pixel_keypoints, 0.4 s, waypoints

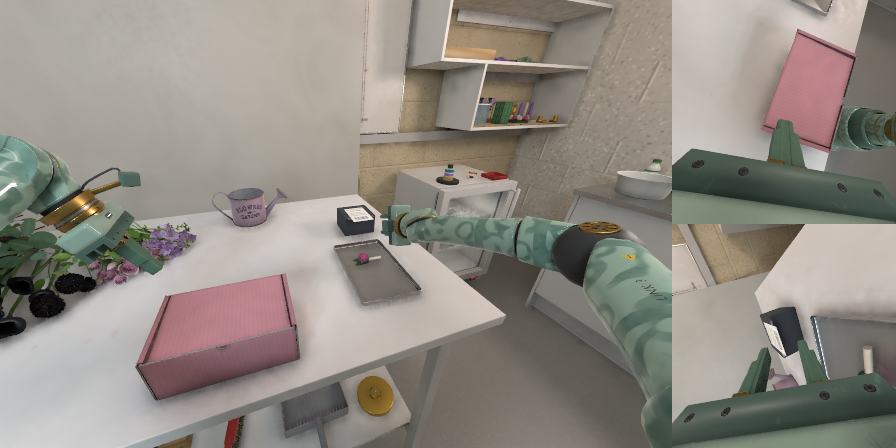R 156 1 782, -23 -2 97, 4 100 3, 38. L -331 76 443, 43 70 57, 43 39 -81, 0. Base. Head -24 27. Camera 1360, 0 -89 -45

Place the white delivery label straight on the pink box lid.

R566501501 L251490501316566496318555506 B505422566
